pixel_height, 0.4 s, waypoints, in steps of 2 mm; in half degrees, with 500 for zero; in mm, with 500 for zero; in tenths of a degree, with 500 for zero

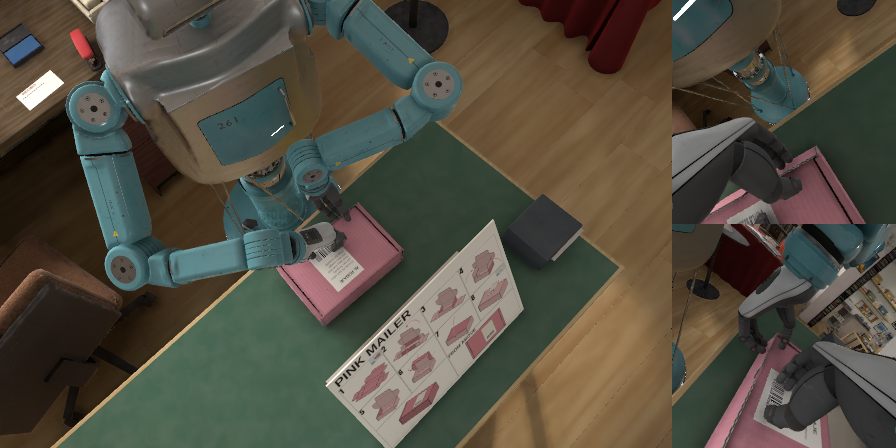R -123 1062 371, 1 100 0, 86 -1 51, 34, tips 15 23 124, 21 72 125, 4 71 125. L -81 1073 457, 52 75 -41, 58 -66 -47, 23, tips 15 -28 125, 21 -66 125, 4 -66 126. Base. Camera 1949, -8 92 37, 100 9 0

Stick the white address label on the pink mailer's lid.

R308250461501501502538t500479500i500519500m500520500 L343191455505484513537t500520500i500479500m500480500 B500500500
